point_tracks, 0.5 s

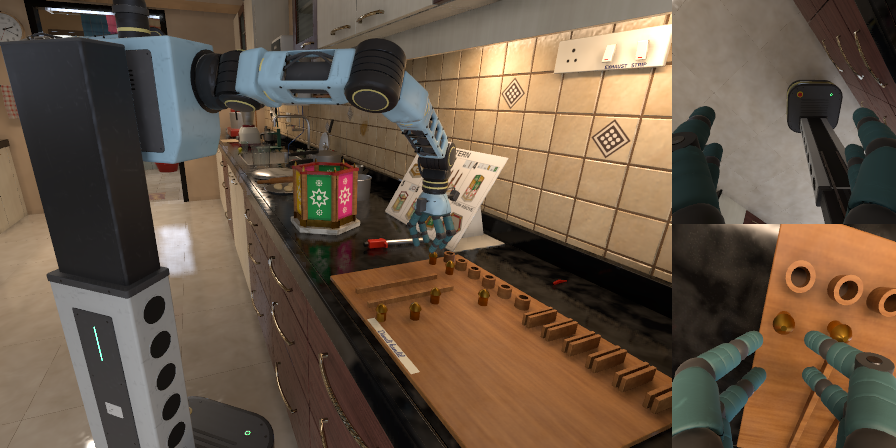R 237 48 923, 0 94 33, 58 27 -77, 34, tips 19 -25 131, 19 25 131, -19 25 131, -19 -25 131. L -545 -346 1172, -1 95 32, 95 11 -30, 112, tips 19 66 131, 19 -66 131, -19 -66 131, -19 66 131. Base. Camera 415, 1 -95 -32
0: (432.8, 195.9, 0.883)
1: (420.3, 238.5, 0.944)
2: (436.9, 245.1, 0.902)
3: (0.019, -0.025, 0.131)
4: (0.019, 0.025, 0.131)
5: (-0.019, 0.025, 0.131)
6: (-0.019, -0.025, 0.131)
10: (160.3, 75.5, 1.134)
11: (182.5, 116.0, 1.152)
12: (149.6, 115.2, 1.192)
13: (0.019, 0.066, 0.131)
14: (0.019, -0.066, 0.131)
15: (-0.019, -0.066, 0.131)
16: (-0.019, 0.066, 0.131)
base: (0.000, 0.000, 0.000)

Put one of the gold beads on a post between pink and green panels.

0: (431.5, 213.0, 0.899)
1: (419.2, 253.8, 0.959)
2: (435.5, 260.9, 0.918)
10: (160.3, 75.5, 1.134)
11: (182.6, 116.0, 1.153)
12: (149.7, 115.2, 1.193)
